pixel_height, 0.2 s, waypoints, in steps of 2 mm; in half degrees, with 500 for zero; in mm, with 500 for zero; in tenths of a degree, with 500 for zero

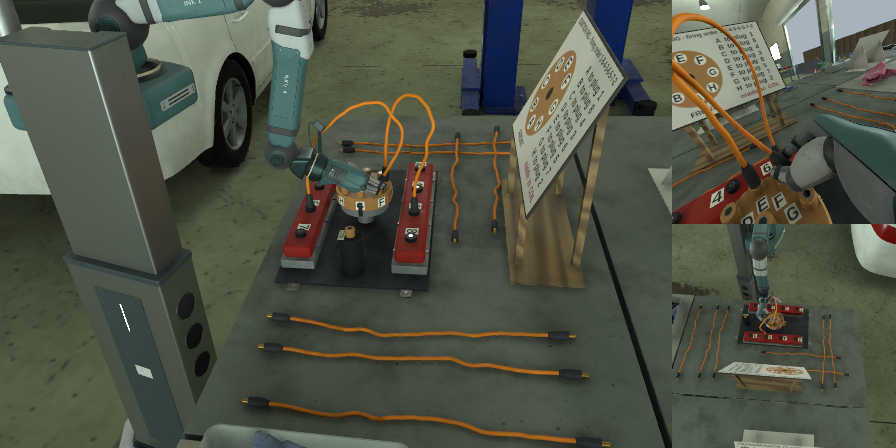R 50 680 1195, 69 55 47, 57 0 -82, 0, tips 15 39 123, 16 55 125, 7 45 63. Base. Camera 1660, -4 55 84, 100 7 0

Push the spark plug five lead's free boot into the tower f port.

R379179495508503482500t504525489i505474487m500500500 B500500500
